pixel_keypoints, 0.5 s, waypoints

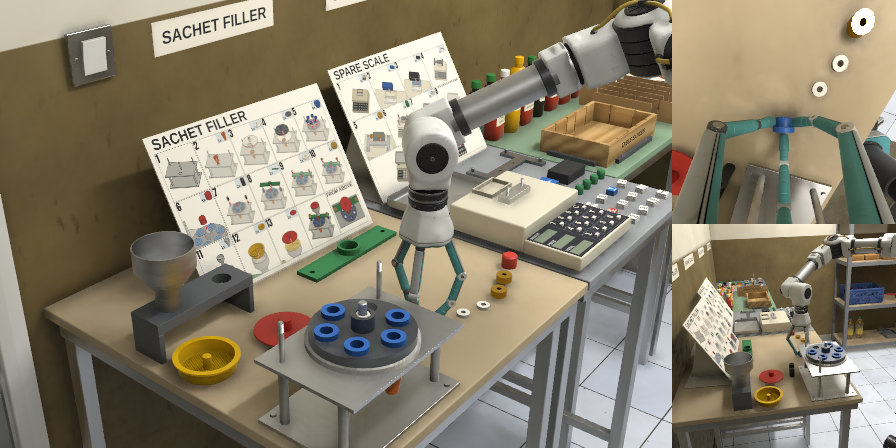R 141 151 1407, 1 90 45, 63 34 -70, 24, tips 0 -20 199, 16 10 199, -14 8 198. Base. Camera 776, -1 -90 -44

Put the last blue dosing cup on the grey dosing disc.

R589524506581625490589631501t500509498i490490496m510494497 B500500500
